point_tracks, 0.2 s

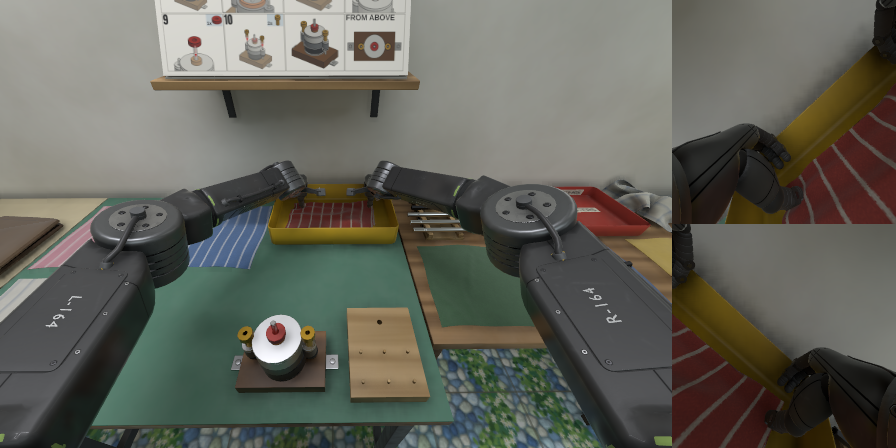R 99 -77 762, 0 57 82, 0 -82 57, 31, tips 12 17 104, 18 61 105, 3 61 105, -11 61 102, -23 62 92. L -100 -76 761, 0 57 82, 0 82 -57, 31, tips 13 -17 104, 18 -61 105, 3 -61 106, -11 -61 102, -23 -63 92. Base. Head 0 40. Camera 471, 0 -76 -65
0: (372.7, 168.0, 0.664)
1: (368.4, 204.2, 0.748)
2: (367.1, 191.3, 0.777)
3: (0.012, 0.017, 0.104)
4: (0.018, 0.061, 0.105)
5: (0.003, 0.061, 0.105)
6: (-0.011, 0.061, 0.102)
7: (-0.023, 0.062, 0.092)
10: (297.0, 168.2, 0.662)
11: (301.1, 204.5, 0.747)
12: (302.3, 191.5, 0.776)
13: (0.013, -0.017, 0.104)
14: (0.018, -0.061, 0.105)
15: (0.003, -0.061, 0.106)
16: (-0.011, -0.061, 0.102)
17: (-0.023, -0.063, 0.092)
base: (0.000, 0.000, 0.000)
head: (0.000, 0.699)

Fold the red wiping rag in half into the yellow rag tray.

0: (374.0, 158.8, 0.642)
1: (369.4, 197.3, 0.726)
2: (368.0, 184.3, 0.755)
10: (295.7, 159.1, 0.640)
11: (300.1, 197.5, 0.724)
12: (301.4, 184.5, 0.753)
13: (0.012, -0.017, 0.104)
16: (-0.011, -0.060, 0.102)
17: (-0.023, -0.062, 0.092)
head: (-0.002, 0.699)
